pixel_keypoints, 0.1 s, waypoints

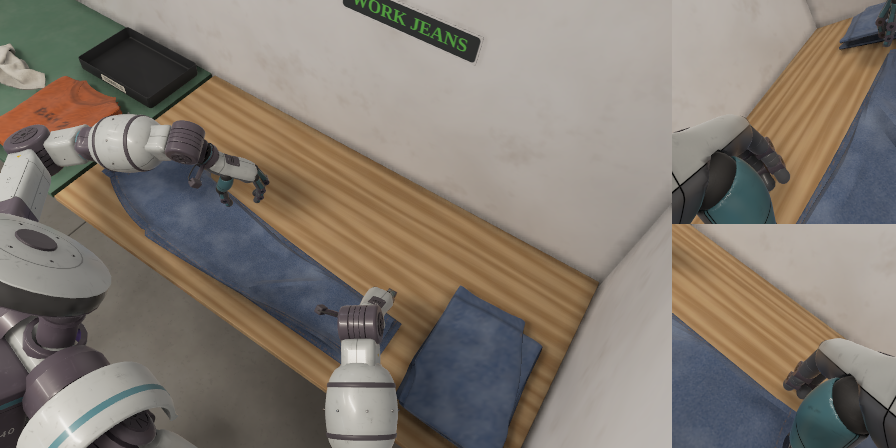R 85 248 1382, -4 58 81, 52 -69 51, 111, tips 21 -7 153, 30 124 155, 6 124 155. L -254 -70 1499, -6 59 80, -95 21 -23, 55, tips 21 -21 153, 29 -95 155, 6 -98 154. Base. Camera 1348, 4 -58 -81

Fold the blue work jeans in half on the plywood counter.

R537614495523675498541619493t500508501i500492499m500489500 L410423494401470495425464493t500495500i500504500m500502499 B500500500
